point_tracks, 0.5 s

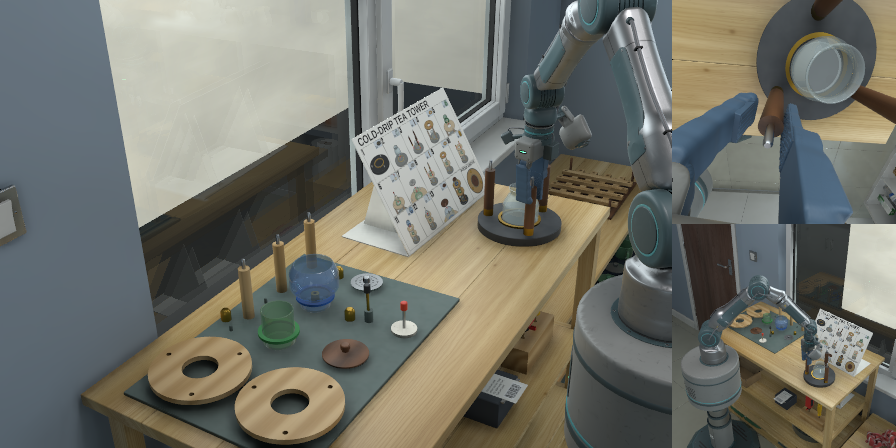R 457 -69 1877, 4 88 47, 70 -36 61, 31. Base. Camera 946, -4 -89 -46
0: (536.8, 144.7, 1.821)
1: (527.0, 196.7, 1.861)
2: (539.2, 189.3, 1.892)
base: (0.000, 0.000, 0.000)

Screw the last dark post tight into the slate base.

0: (530.0, 144.9, 1.824)
1: (532.9, 197.3, 1.859)
2: (519.8, 188.8, 1.901)
